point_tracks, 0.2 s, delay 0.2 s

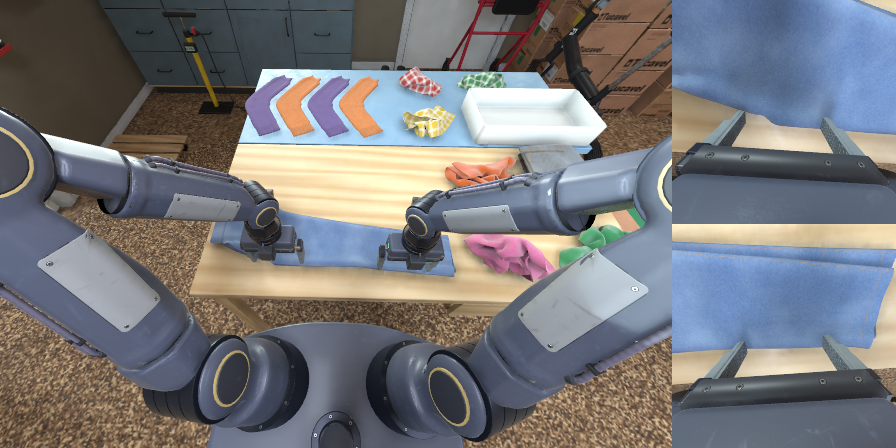R 169 103 660, 0 54 84, 100 3 -2, 110. L -147 85 671, 1 54 84, 100 3 -2, 110. Base. Camera 1438, 0 -54 -84
0: (415.5, 241.3, 0.559)
1: (376.9, 263.8, 0.661)
2: (429.6, 265.4, 0.659)
10: (266.1, 232.4, 0.570)
11: (302.4, 257.3, 0.670)
12: (251.3, 255.8, 0.673)
base: (0.000, 0.000, 0.000)

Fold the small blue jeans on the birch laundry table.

0: (425.3, 231.5, 0.528)
1: (387.3, 256.8, 0.630)
2: (434.5, 258.3, 0.628)
10: (252.9, 221.0, 0.540)
11: (288.6, 249.3, 0.640)
12: (242.9, 247.6, 0.642)
